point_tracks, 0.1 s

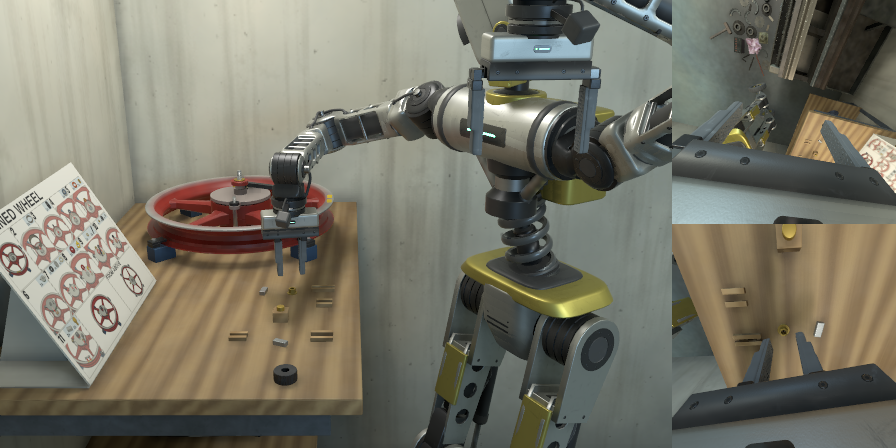R -91 90 1483, 1 95 32, -99 6 -15, 33. L 220 -93 835, 1 95 33, -100 2 -2, 110. Base. Camera 616, -1 -95 -32
0: (288.3, 211.0, 1.444)
1: (303.2, 266.4, 1.487)
2: (276.9, 268.2, 1.479)
10: (536.0, 33.0, 0.796)
11: (471.1, 142.4, 0.833)
12: (584.4, 140.4, 0.836)
base: (0.000, 0.000, 0.000)

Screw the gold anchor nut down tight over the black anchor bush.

0: (288.3, 212.3, 1.445)
1: (303.2, 267.8, 1.488)
2: (277.0, 269.6, 1.480)
10: (536.1, 33.1, 0.796)
11: (471.2, 142.5, 0.833)
12: (584.5, 140.5, 0.836)
